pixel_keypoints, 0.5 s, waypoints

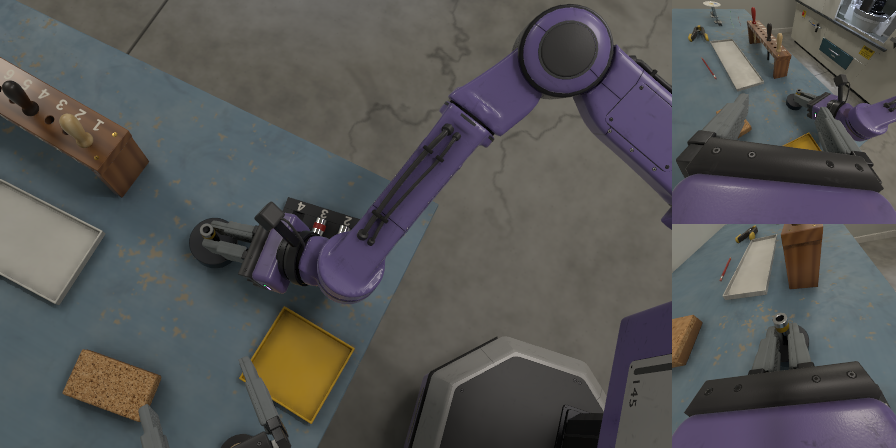R -162 19 830, -85 -17 49, 34 -89 30, 17. L -133 171 594, -41 -66 63, 90 -41 16, 94. Camera 1700, 0 -31 -95

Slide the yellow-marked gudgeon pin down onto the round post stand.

R454544500372554494394485506 L404894499
